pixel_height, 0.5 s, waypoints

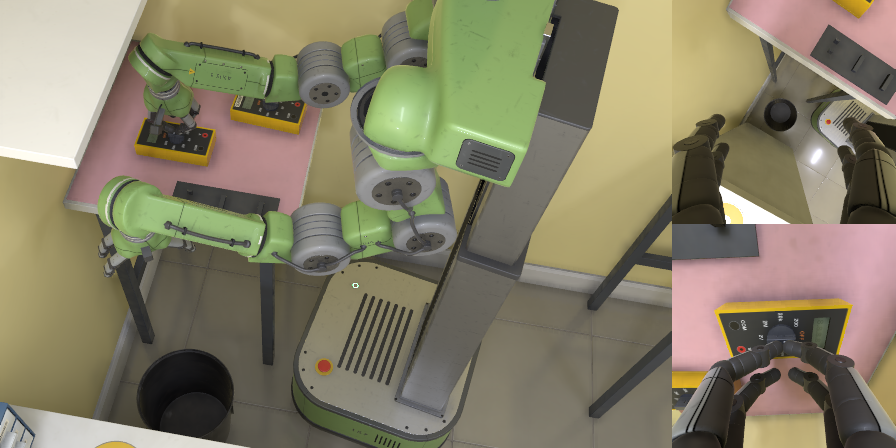R -246 1298 1035, 2 97 22, -99 -2 17, 0, tips 18 -8 144, 18 7 144, -18 12 147, -18 -12 146. L -253 1223 683, -7 97 25, 93 -2 36, 126, tips 18 74 147, 18 -74 147, -18 -74 147, -18 74 147. Base. Camera 1366, 6 85 52, 100 -7 0

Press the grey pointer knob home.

R176116083502500497530t501485507i500516507m500501499r500500500 L144249141500500500500 B500500500
